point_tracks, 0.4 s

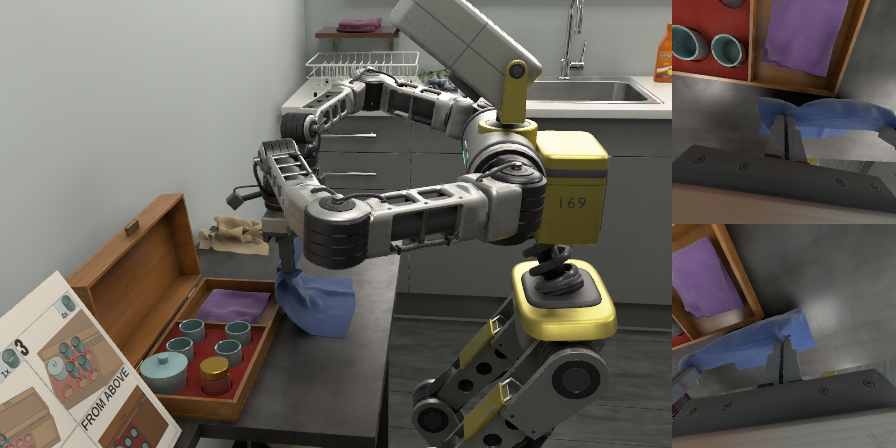R -65 11 1395, 4 96 29, 26 -29 92, 2. L -88 73 1245, 4 89 46, 21 -46 86, 2. Base. Camera 1452, -3 -92 -38
0: (300.4, 171.1, 1.360)
1: (301.9, 229.8, 1.385)
2: (305.2, 226.6, 1.405)
10: (282.1, 203.8, 1.189)
11: (288.7, 259.5, 1.254)
12: (285.4, 265.7, 1.235)
base: (0.000, 0.000, 0.000)

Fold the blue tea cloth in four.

0: (293.6, 175.4, 1.366)
1: (293.6, 233.5, 1.393)
2: (297.1, 230.5, 1.411)
10: (272.1, 209.2, 1.196)
11: (278.7, 264.6, 1.260)
12: (275.9, 270.2, 1.243)
